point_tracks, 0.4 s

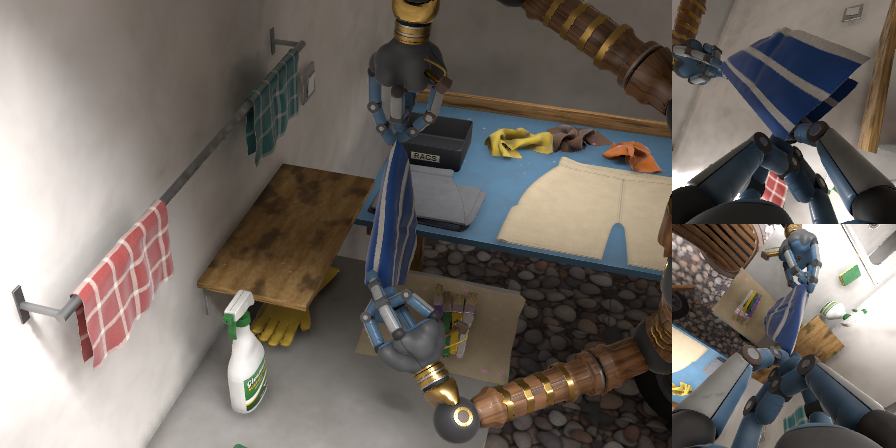R 113 -158 1470, -6 82 57, -94 -23 23, 0, tips 0 -3 174, -25 0 111, 8 13 180, 18 0 144. L 75 103 1521, -48 -84 24, 33 8 94, 0, tips 0 5 175, -27 0 110, 0 -14 180, 12 0 139. Base. Camera 2206, -1 -81 -59
0: (406.5, 70.5, 1.402)
1: (404.3, 134.6, 1.468)
2: (393.4, 132.2, 1.473)
3: (0.000, -0.003, 0.174)
4: (-0.025, 0.000, 0.111)
5: (0.008, 0.013, 0.180)
6: (0.018, 0.000, 0.144)
10: (409.1, 337.3, 1.492)
11: (377.8, 279.7, 1.530)
12: (374.7, 279.5, 1.512)
13: (0.000, 0.005, 0.175)
14: (-0.027, 0.000, 0.110)
15: (0.000, -0.014, 0.180)
16: (0.012, 0.000, 0.139)
base: (0.000, 0.000, 0.000)

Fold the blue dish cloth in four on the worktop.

0: (408.2, 72.6, 1.412)
1: (406.8, 137.1, 1.475)
2: (395.9, 135.0, 1.479)
3: (0.000, -0.002, 0.173)
4: (-0.026, 0.000, 0.114)
5: (0.007, 0.009, 0.178)
6: (0.026, 0.000, 0.134)
10: (404.5, 342.4, 1.463)
11: (376.7, 285.0, 1.518)
12: (373.5, 282.9, 1.500)
13: (0.000, 0.001, 0.173)
14: (-0.026, 0.000, 0.114)
15: (0.000, -0.006, 0.176)
16: (0.018, 0.000, 0.129)
